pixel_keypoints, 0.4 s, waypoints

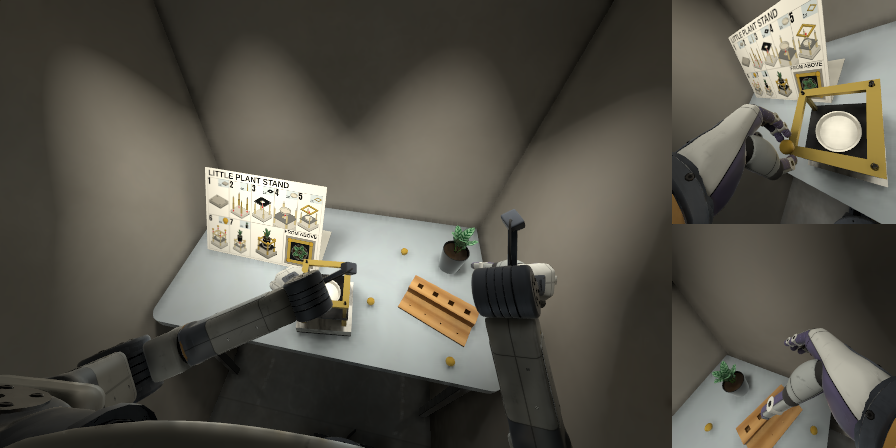R 351 92 570, 6 3 100, 100 8 -7, 96, tips 15 -12 123, 21 106 124, 4 106 125, -13 107 122, -28 104 102. L -91 181 694, 1 66 75, 54 63 -56, 29, tips 15 -25 124, 23 -69 125, 6 -69 125, -10 -40 66, -21 -39 59. Base. Camera 1648, 0 -66 -75

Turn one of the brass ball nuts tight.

R709579499639561499697568500t500500500i500500500r500500500 L457569499466617502458597496t500497500i500504500m500504500r500500500l500499499 B500500500
